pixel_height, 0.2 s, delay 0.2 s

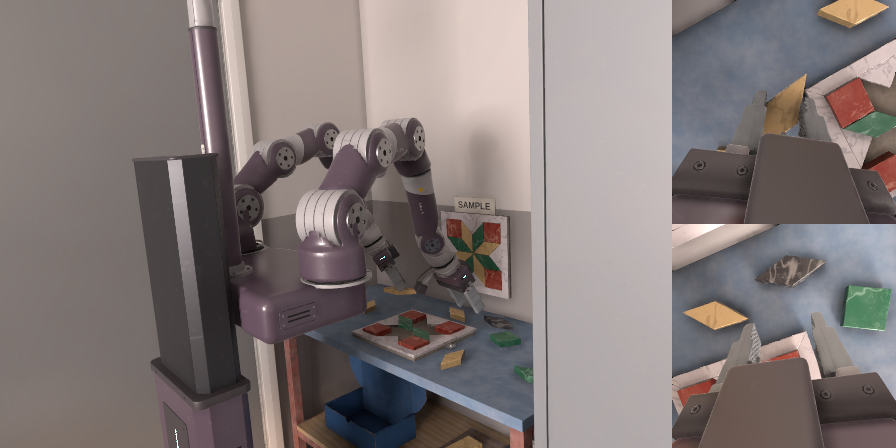R 313 452 1297, 46 85 24, 46 0 -89, 56. L 157 444 1487, 47 88 -1, -2 1 -100, 37. Base. Camera 527, -1 16 99, 100 8 0

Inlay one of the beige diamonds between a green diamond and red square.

R507307075500512499500 L412292083499505499490 B500500500
